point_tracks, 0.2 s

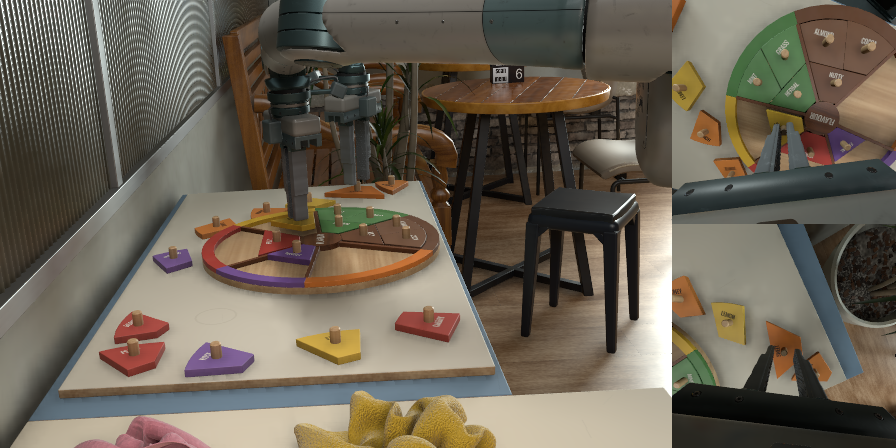R 41 -96 1643, 6 96 29, 59 -27 77, 36. L -64 -21 1380, 6 95 29, 45 23 -86, 11. Base. Camera 1198, -6 -96 -29
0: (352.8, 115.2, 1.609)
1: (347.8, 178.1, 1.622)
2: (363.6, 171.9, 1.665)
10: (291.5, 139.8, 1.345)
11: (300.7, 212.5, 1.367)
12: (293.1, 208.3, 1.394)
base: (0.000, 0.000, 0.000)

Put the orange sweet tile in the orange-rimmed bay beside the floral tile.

0: (353.3, 121.0, 1.612)
1: (348.3, 183.8, 1.626)
2: (364.1, 177.4, 1.668)
10: (292.7, 147.4, 1.346)
11: (300.4, 219.1, 1.372)
12: (295.4, 216.3, 1.390)
